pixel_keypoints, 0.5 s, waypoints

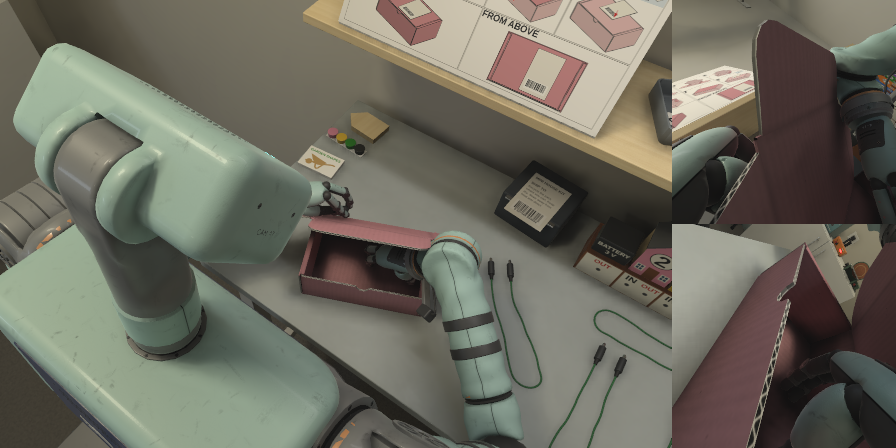R 102 87 948, 12 36 93, -85 -44 28, 63, tips 12 4 104, 18 80 105, 4 78 105. L 15 -22 875, 73 27 63, -67 50 55, 0, tips 9 -39 102, 18 -37 104, 3 -45 107. Base. Camera 1653, 0 -55 -83

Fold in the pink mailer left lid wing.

R553542509576589506535556509t501493500i499490501m500500500 L452445501504483501512474501t502503501i502496501m500503498 B500500500
